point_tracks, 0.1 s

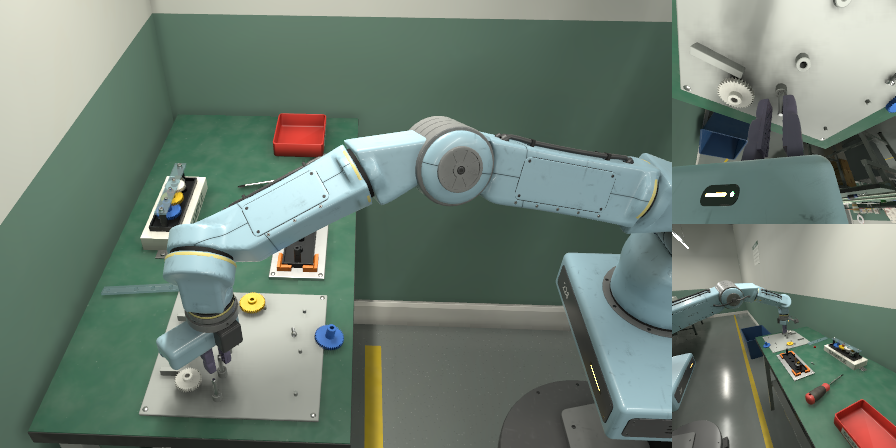R -164 189 864, 0 77 64, 73 -44 52, 14. Base. Camera 741, 0 -76 -65
0: (208.8, 297.8, 0.787)
1: (210.3, 362.1, 0.855)
2: (230.1, 348.9, 0.873)
base: (0.000, 0.000, 0.000)

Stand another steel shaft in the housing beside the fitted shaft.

0: (209.1, 298.9, 0.788)
1: (210.3, 363.1, 0.856)
2: (230.4, 349.7, 0.874)
